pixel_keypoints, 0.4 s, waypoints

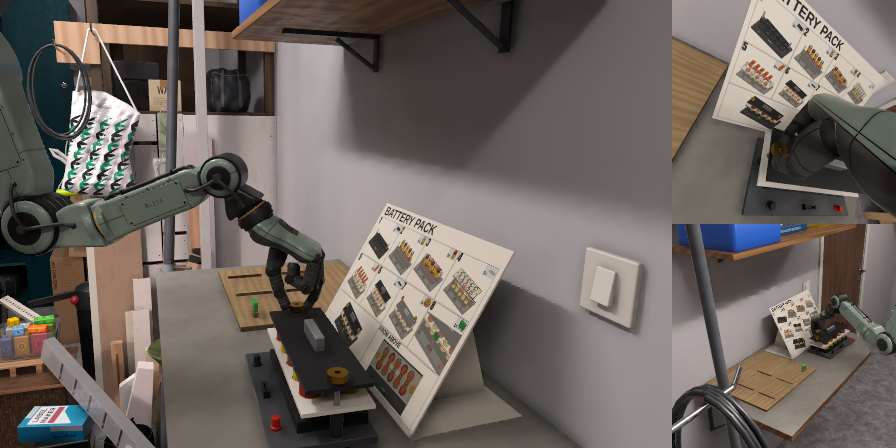R -70 140 977, -2 98 21, 100 3 -2, 11, tips 19 35 148, 21 76 150, 8 54 76, -13 52 68. Base. Camera 453, 2 -98 -20

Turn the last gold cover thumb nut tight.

R461519500455613503466616497t507518495i502484495m500501500r500500500 B500500500
